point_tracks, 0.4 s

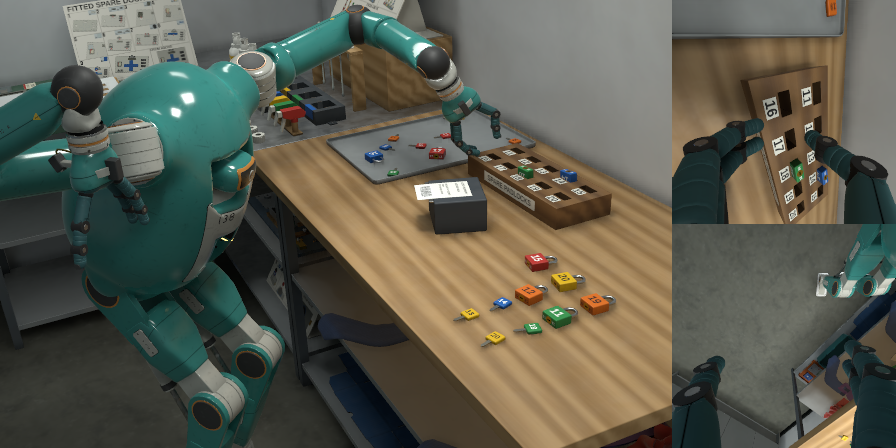R -350 19 1288, 8 89 45, 39 -44 81, 126, tips 0 -75 146, 12 74 147, -12 74 147. L 344 -192 1926, 56 68 47, 81 -58 -13, 44, tips 0 31 145, 12 -30 146, -12 -30 147. Base. Camera 818, -8 -89 -45
0: (93.0, 163.7, 1.235)
1: (79.2, 257.4, 1.229)
2: (136.5, 214.7, 1.347)
3: (0.000, -0.075, 0.146)
4: (0.012, 0.074, 0.147)
5: (-0.012, 0.074, 0.147)
10: (457.9, 101.1, 1.870)
11: (494.9, 131.9, 1.922)
12: (471.9, 148.2, 1.930)
13: (0.000, 0.031, 0.145)
14: (0.012, -0.030, 0.146)
15: (-0.012, -0.030, 0.147)
base: (0.000, 0.000, 0.000)

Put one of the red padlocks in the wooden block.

0: (93.1, 163.8, 1.234)
1: (79.3, 257.5, 1.229)
2: (136.5, 214.9, 1.347)
10: (451.2, 92.2, 1.924)
11: (475.3, 130.8, 1.989)
12: (461.5, 144.2, 1.952)
13: (0.000, 0.032, 0.146)
15: (-0.012, -0.029, 0.147)
